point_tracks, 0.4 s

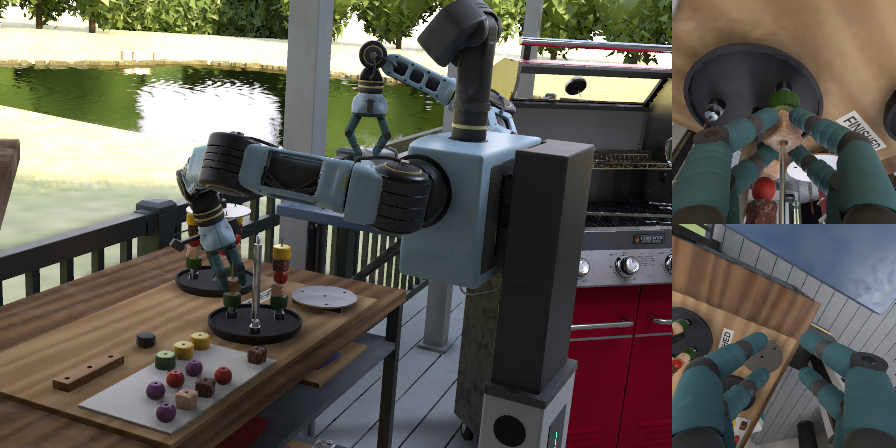R 73 -177 2009, -6 97 23, 100 6 -1, 27, tips 19 -22 131, 19 22 131, -19 22 131, -19 -22 131. L -213 115 1730, 27 90 33, -33 -24 91, 8, tips 19 12 131, 19 -13 131, -19 -13 131, -19 12 131. Base. Camera 639, 6 -97 -24
0: (369.2, 97.4, 1.981)
1: (356.0, 147.7, 2.009)
2: (375.8, 148.9, 2.008)
3: (0.019, -0.022, 0.131)
4: (0.019, 0.022, 0.131)
5: (-0.019, 0.022, 0.131)
6: (-0.019, -0.022, 0.131)
10: (212.3, 226.2, 1.690)
11: (229.3, 277.1, 1.743)
12: (232.3, 281.3, 1.717)
13: (0.019, 0.012, 0.131)
14: (0.019, -0.013, 0.131)
15: (-0.019, -0.013, 0.131)
16: (-0.019, 0.012, 0.131)
base: (0.000, 0.000, 0.000)

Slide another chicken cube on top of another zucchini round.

0: (369.3, 97.4, 1.980)
1: (356.1, 147.7, 2.009)
2: (376.0, 148.8, 2.008)
10: (212.6, 229.0, 1.691)
11: (229.0, 279.0, 1.748)
12: (232.9, 284.8, 1.714)
13: (0.019, 0.017, 0.131)
14: (0.019, -0.017, 0.131)
15: (-0.019, -0.017, 0.131)
16: (-0.019, 0.016, 0.131)
